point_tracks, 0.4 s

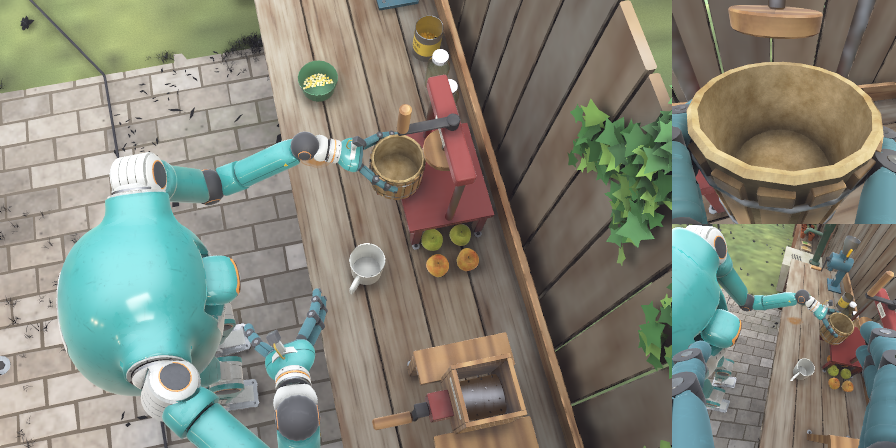R -95 168 1400, -14 -61 78, 90 -41 -16, 126, tips 0 -75 146, 12 74 147, -12 74 147. L 148 -159 1946, 97 15 21, -8 94 -35, 126, tips 0 75 145, 12 -72 146, -12 -71 147. Camera 2024, -1 -34 -94
0: (289.7, 363.1, 1.307)
1: (248.7, 329.3, 1.412)
2: (318.9, 298.6, 1.389)
3: (0.000, -0.075, 0.146)
4: (0.012, 0.074, 0.147)
5: (-0.012, 0.074, 0.147)
10: (347.7, 153.0, 1.921)
11: (391.3, 187.2, 1.921)
12: (394.1, 135.7, 1.971)
13: (0.000, 0.075, 0.145)
14: (0.012, -0.072, 0.146)
15: (-0.012, -0.071, 0.147)

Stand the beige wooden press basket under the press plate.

0: (289.7, 363.3, 1.307)
1: (248.7, 329.5, 1.412)
2: (318.8, 298.6, 1.389)
10: (378.8, 153.1, 1.927)
11: (422.5, 184.9, 1.928)
12: (424.3, 137.5, 1.974)
13: (0.000, 0.049, 0.152)
14: (0.012, -0.052, 0.151)
15: (-0.012, -0.052, 0.151)
